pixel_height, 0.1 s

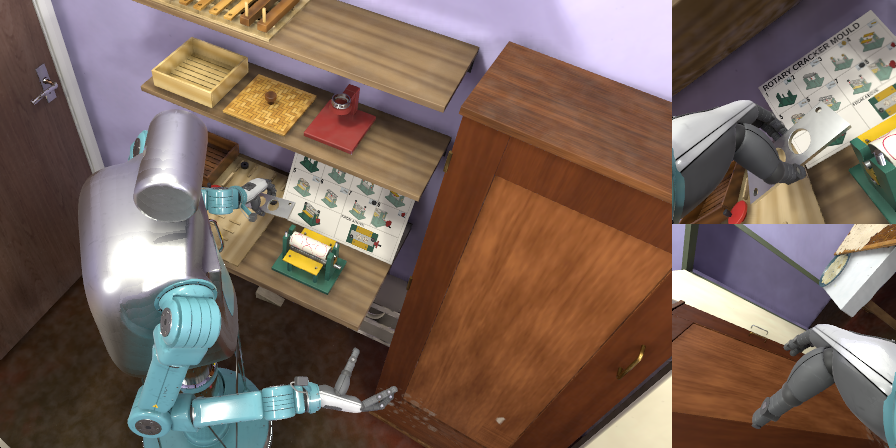R 180 1222 576, 67 -14 73, 73 31 -61, 96, tips 15 -12 123, 21 106 124, 4 106 125. L -105 1347 1175, 31 93 21, -38 33 -87, 52, tips 15 -13 125, 21 -80 125, 4 -81 126. Base. Camera 1534, 6 77 63, 100 -8 0

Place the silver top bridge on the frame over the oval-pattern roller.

R372371312 L276211199491502504485t502467492i500522496m500512498 B500500500
